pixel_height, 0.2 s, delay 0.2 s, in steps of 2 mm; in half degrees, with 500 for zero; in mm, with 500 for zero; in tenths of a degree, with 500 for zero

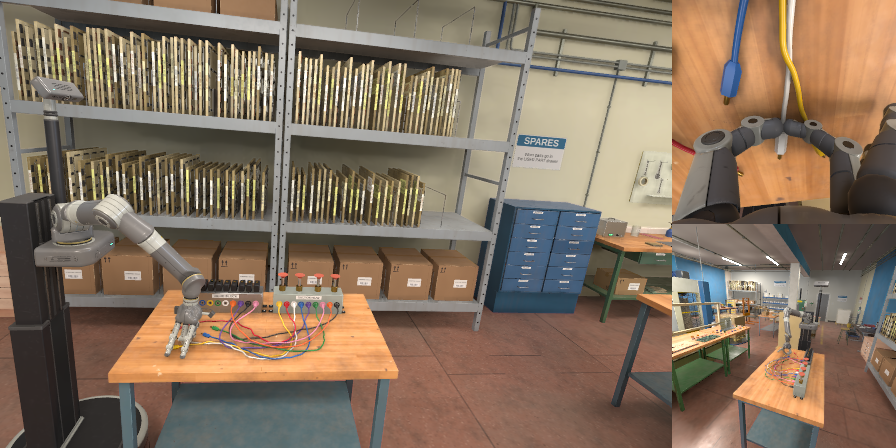R -555 918 1409, -5 100 -4, -4 -5 -100, 0, tips 0 -13 159, 30 125 157, 0 9 162, -30 125 157. Base. Camera 925, 2 24 97, 100 -8 0

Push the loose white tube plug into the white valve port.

R187337011t500516489i500488510m500475482r500488510 B500500500
